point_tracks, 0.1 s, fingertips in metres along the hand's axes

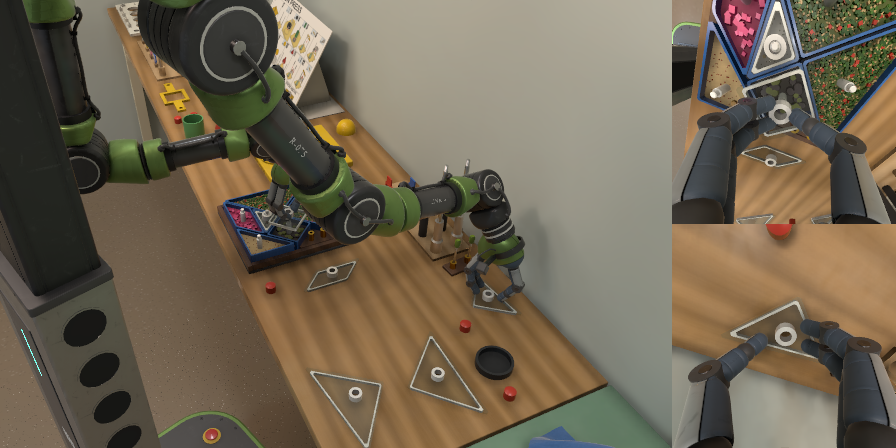R 320 137 1341, -3 77 64, -82 -38 42, 34, tips 0 -26 145, 12 25 147, -12 25 146. L -104 -33 1453, -6 77 63, 71 -41 57, 13, tips 0 14 144, 12 -17 147, -12 -15 146. Base. Camera 1774, 0 -78 -62
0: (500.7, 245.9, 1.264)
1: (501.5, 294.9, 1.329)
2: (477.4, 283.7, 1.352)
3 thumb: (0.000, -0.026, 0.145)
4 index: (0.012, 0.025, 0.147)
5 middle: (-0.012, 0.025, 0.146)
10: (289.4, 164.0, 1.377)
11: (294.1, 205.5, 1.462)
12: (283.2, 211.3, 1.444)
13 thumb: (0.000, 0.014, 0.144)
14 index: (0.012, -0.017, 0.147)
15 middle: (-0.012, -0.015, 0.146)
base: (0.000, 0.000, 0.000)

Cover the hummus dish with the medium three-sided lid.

0: (500.0, 248.8, 1.270)
1: (499.4, 296.8, 1.336)
2: (478.3, 287.0, 1.356)
3 thumb: (0.000, -0.025, 0.145)
4 index: (0.012, 0.024, 0.147)
5 middle: (-0.012, 0.024, 0.146)
10: (290.4, 166.3, 1.380)
11: (292.6, 208.5, 1.463)
12: (286.0, 212.1, 1.451)
13 thumb: (0.000, 0.004, 0.140)
14 index: (0.012, -0.007, 0.143)
15 middle: (-0.012, -0.007, 0.143)
